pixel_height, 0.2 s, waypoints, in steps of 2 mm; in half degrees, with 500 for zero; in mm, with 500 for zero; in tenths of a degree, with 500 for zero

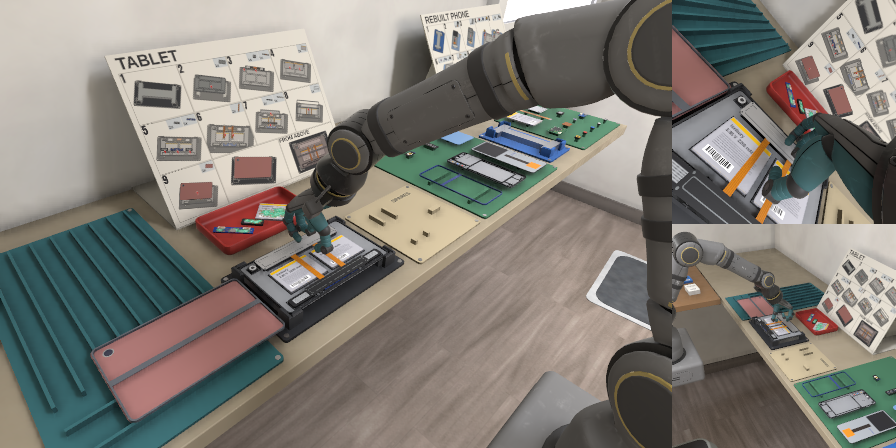R -26 415 535, 10 99 -10, -69 14 71, 22, tips 13 15 90, 13 64 94, 5 36 62. Base. Camera 1303, 2 57 82, 100 -4 0

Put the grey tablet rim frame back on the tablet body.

R308246444500500500498t500501500i500499498m500500500 B500500500
